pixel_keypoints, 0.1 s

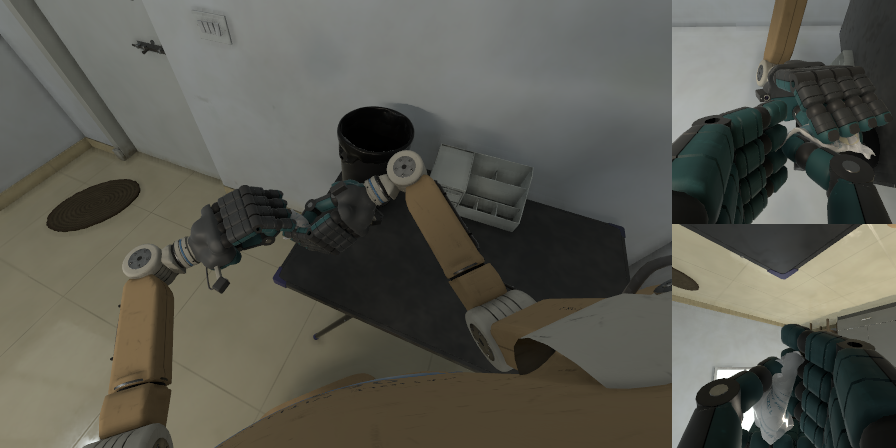R -74 23 676, -83 48 29, 26 79 -56, 0, tips 0 -12 181, 43 7 184, 14 7 184, -14 7 184, -43 7 184. L -120 -20 616, 91 -40 14, 12 56 82, 0, tips 0 11 179, 43 -7 183, 14 -7 183, -14 -7 183, -43 -7 183. Camera 1488, 0 -59 -81

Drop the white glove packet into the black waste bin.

R511475500466506503468520497t500530483i500487494m500487494r500487494l500487494 L387517499444490507440477491t500512500i500486500m500489499r500489499l500486500
